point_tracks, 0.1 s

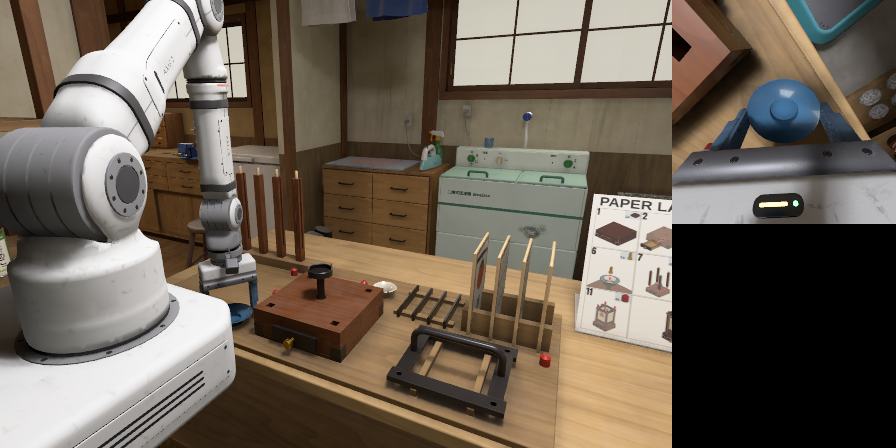R -226 191 887, 2 95 31, -89 16 -43, 86. Base. Camera 482, -2 -95 -30
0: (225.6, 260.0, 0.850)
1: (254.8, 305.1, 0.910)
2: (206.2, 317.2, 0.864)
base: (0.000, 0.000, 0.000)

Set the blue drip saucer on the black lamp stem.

0: (225.6, 256.4, 0.847)
1: (252.6, 302.4, 0.905)
2: (208.4, 313.2, 0.863)
